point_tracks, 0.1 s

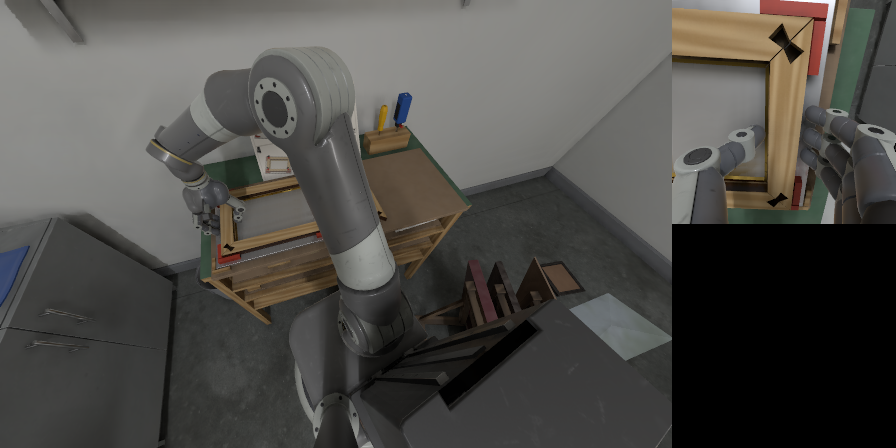R -362 -12 733, -1 56 83, -95 25 -18, 46, tips 0 -36 176, 30 34 178, 0 34 178, -30 34 178. Base. Head -29 56. Camera 664, 1 -56 -83
0: (207.3, 195.2, 0.633)
1: (234.9, 216.9, 0.738)
2: (213.9, 222.0, 0.727)
3: (0.000, -0.036, 0.176)
4: (0.030, 0.034, 0.178)
5: (0.000, 0.034, 0.178)
6: (-0.030, 0.034, 0.178)
base: (0.000, 0.000, 0.000)
head: (-0.511, 0.971)

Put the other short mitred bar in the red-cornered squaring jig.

0: (207.2, 188.5, 0.614)
1: (235.6, 211.8, 0.720)
2: (213.9, 216.9, 0.708)
6: (-0.030, 0.033, 0.178)
head: (-0.510, 0.969)
